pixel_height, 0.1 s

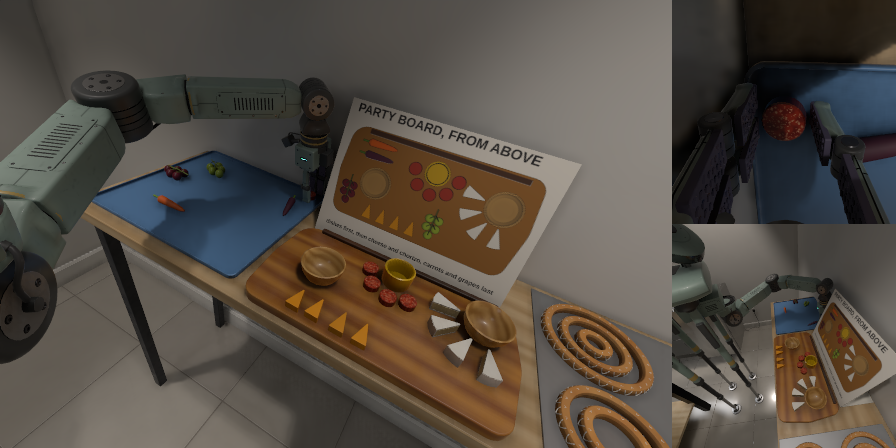R 1 408 698, 7 99 13, -46 15 -87, 38. Base. Camera 435, 10 58 81, 99 -16 0

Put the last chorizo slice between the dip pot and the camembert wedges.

R311190027501500500487 B500500500
